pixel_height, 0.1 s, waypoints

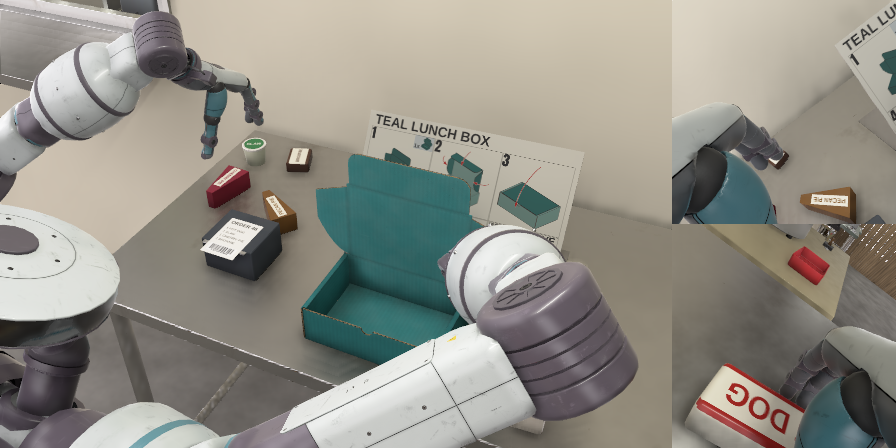R 284 983 854, 0 100 0, 91 0 -41, 75, tips 21 10 154, 30 106 155, 6 106 154. L -235 746 1279, 0 100 0, -55 0 -83, 119, tips 22 14 152, 30 -130 154, 6 -130 154. Base. Camera 1023, -3 61 79, 100 5 0

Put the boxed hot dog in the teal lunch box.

R537379035501501500501t500500500i500500500m500500500 L231132277 B500500500
